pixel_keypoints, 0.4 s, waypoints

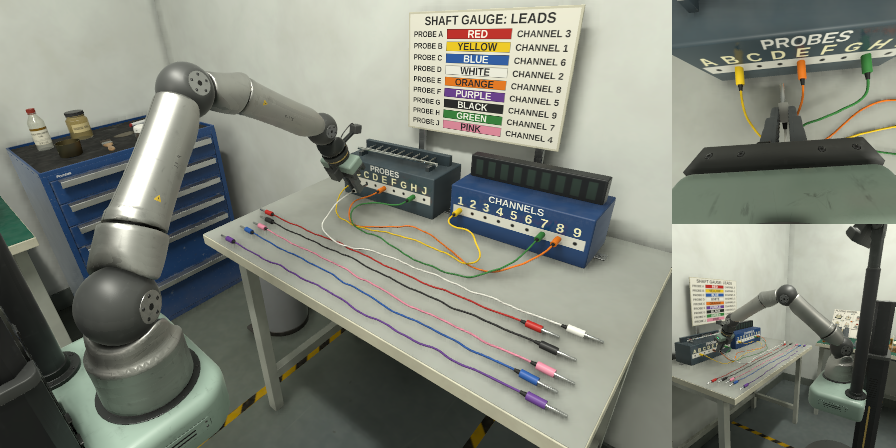R 56 -104 1189, 41 57 71, 71 29 -64, 12. Base. Camera 557, -7 -88 -47

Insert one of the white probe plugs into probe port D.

R509405522523446518528449524 B500500500
